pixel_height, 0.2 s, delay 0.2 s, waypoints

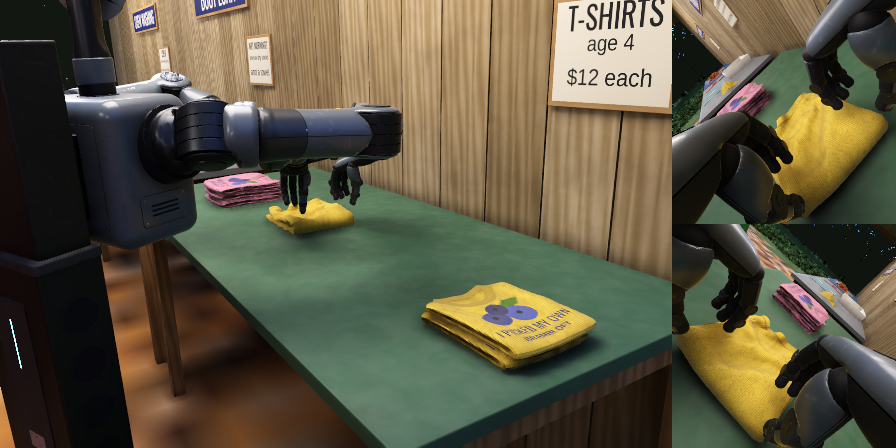R 10 361 1440, -9 99 8, -67 -12 73, 36, tips 17 21 124, 26 73 125, 6 73 124, -15 74 121. L -103 358 1377, -1 99 13, 21 13 -97, 36, tips 17 -21 124, 26 -73 125, 6 -73 125, -15 -73 121. Base. Camera 441, -1 29 96, 100 4 0

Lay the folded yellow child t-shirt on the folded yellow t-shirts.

R344198072500500500499t500500500i500500500m500500500r500500500 L300205075500500500499t500500500i500500500m500500500r500500500 B500500500
